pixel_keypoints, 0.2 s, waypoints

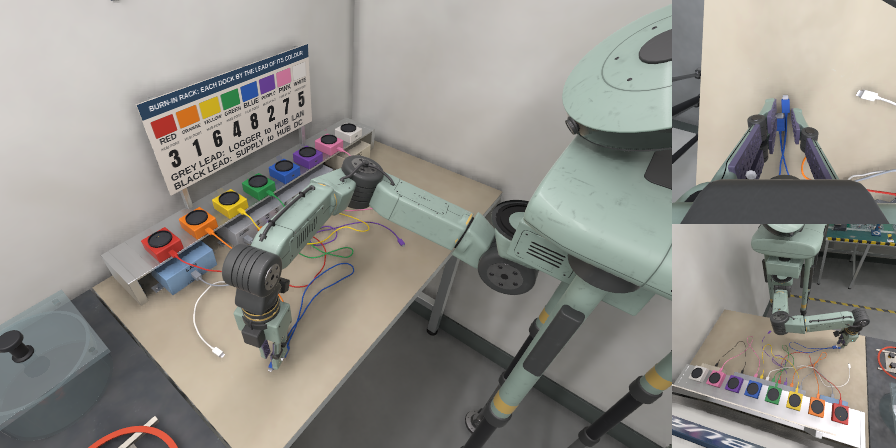R -126 252 741, 1 74 67, -94 -23 26, 19. Base. Camera 1582, -1 -74 -67

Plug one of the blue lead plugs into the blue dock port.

R425648502442703503425695502
